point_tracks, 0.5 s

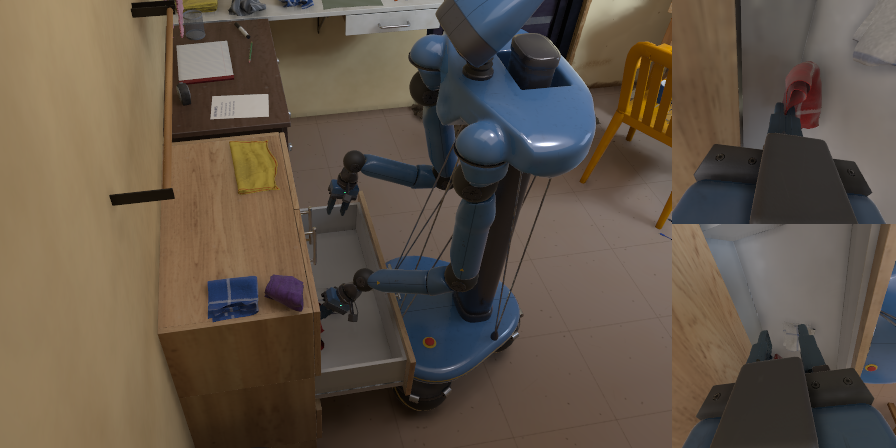R 0 -49 2223, -28 72 64, 94 8 32, 40. L -64 309 2082, -70 58 40, 69 42 59, 3. Base. Camera 2124, 1 -71 -71
0: (344.5, 183.9, 2.146)
1: (326.9, 208.7, 2.214)
2: (342.8, 210.1, 2.233)
10: (341.1, 296.3, 2.034)
11: (318.2, 316.8, 2.089)
12: (313.2, 314.5, 2.075)
base: (0.000, 0.000, 0.000)

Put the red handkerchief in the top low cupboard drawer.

0: (344.5, 184.0, 2.147)
1: (326.9, 208.7, 2.214)
2: (342.8, 210.2, 2.233)
10: (346.3, 301.6, 2.058)
11: (325.8, 322.5, 2.119)
12: (321.3, 320.9, 2.108)
